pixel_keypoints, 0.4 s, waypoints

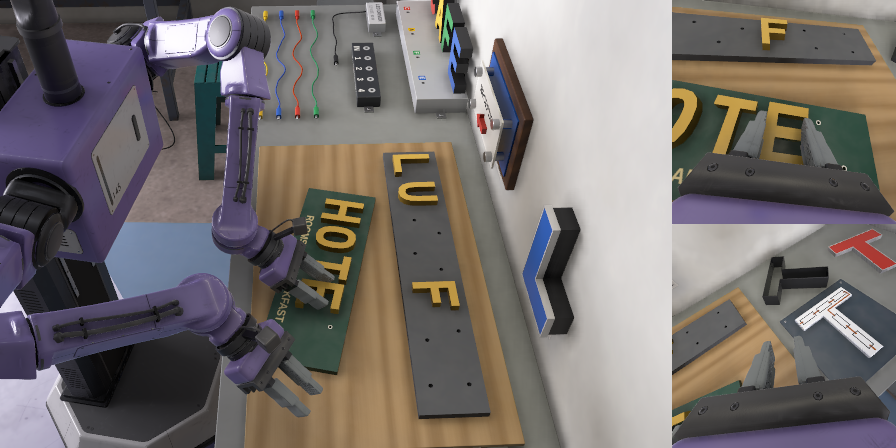R -45 258 999, 67 70 26, -45 66 -61, 29. L -26 123 1264, 73 56 40, -19 72 -67, 48. Camera 1063, 1 -68 -73

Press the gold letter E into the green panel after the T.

R412680500477736501460780499 L438555511482624514489589508
